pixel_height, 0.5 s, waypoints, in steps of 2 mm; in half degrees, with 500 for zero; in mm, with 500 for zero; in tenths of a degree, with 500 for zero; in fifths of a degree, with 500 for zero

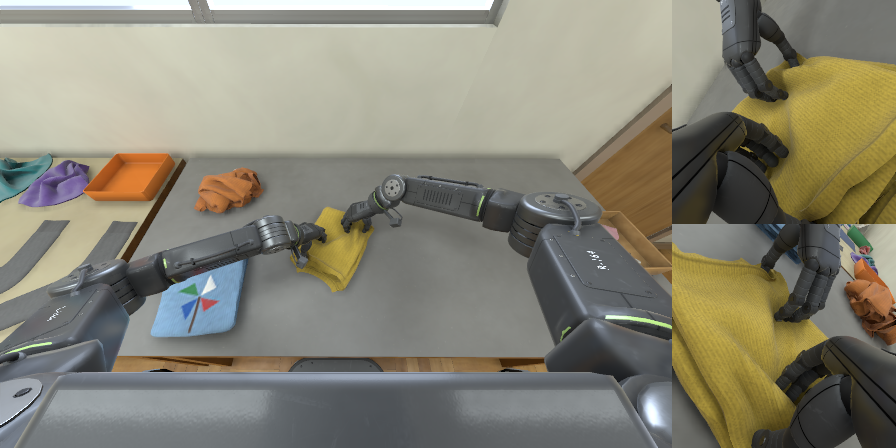R 64 587 395, 1 100 0, -100 1 4, 37, tips 14 14 105, 18 65 105, 4 62 105, -11 58 102, -23 59 92. L -65 583 328, 0 100 1, -65 1 -76, 60, tips 13 -3 104, 18 -76 105, 4 -75 105, -11 -76 102, -23 -76 91. Base. Head 0 54. Camera 1386, 0 81 58, 100 0 0

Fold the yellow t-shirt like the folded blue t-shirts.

R350223399500467501498t498501500i500500500m500500500r500500500l500501500 L315250400499467501499t500500500i500501501m500502501r500500500l500498499 B500500500
